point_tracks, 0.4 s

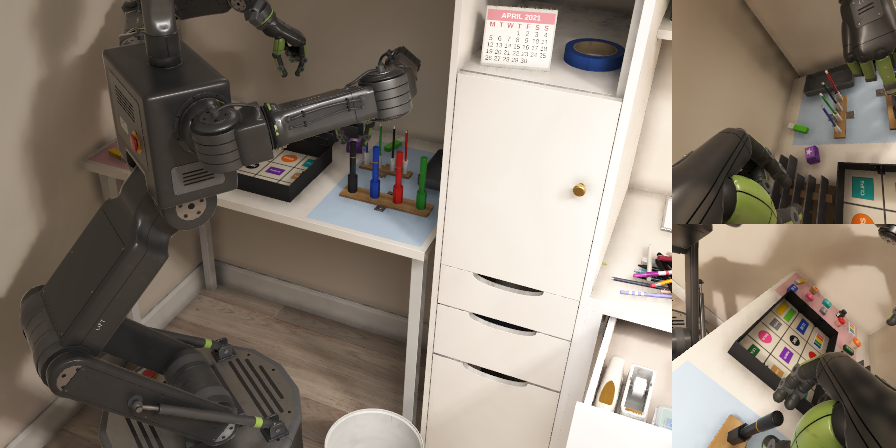R 43 -202 1866, -1 84 54, -93 -20 30, 33, tips 15 23 124, 24 71 125, 7 71 125, -10 40 66, -22 39 60. L -112 -384 1977, 1 84 54, -98 10 -14, 8, tips 15 -30 124, 15 -63 125, 6 -44 75, -10 -40 66, -22 -39 59. Base. Camera 1006, 0 -84 -55
0: (354.1, 90.9, 1.801)
1: (363.7, 139.9, 1.858)
2: (342.7, 136.2, 1.874)
3: (0.015, 0.023, 0.124)
4: (0.024, 0.071, 0.125)
5: (0.007, 0.071, 0.125)
6: (-0.010, 0.040, 0.066)
7: (-0.022, 0.039, 0.060)
10: (288.4, 23.9, 1.911)
11: (284.7, 70.9, 1.975)
12: (295.8, 70.1, 1.979)
13: (0.015, -0.030, 0.124)
14: (0.015, -0.063, 0.125)
15: (0.006, -0.044, 0.075)
16: (-0.010, -0.040, 0.066)
17: (-0.022, -0.039, 0.059)
base: (0.000, 0.000, 0.000)

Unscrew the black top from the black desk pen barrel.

0: (353.9, 95.8, 1.807)
1: (363.5, 144.3, 1.864)
2: (342.6, 140.7, 1.880)
4: (0.024, 0.071, 0.126)
6: (-0.010, 0.041, 0.066)
7: (-0.021, 0.039, 0.060)
10: (288.5, 23.9, 1.910)
11: (284.8, 70.9, 1.974)
12: (295.9, 70.1, 1.978)
13: (0.014, -0.031, 0.124)
15: (0.006, -0.044, 0.074)
16: (-0.010, -0.040, 0.065)
17: (-0.021, -0.039, 0.059)
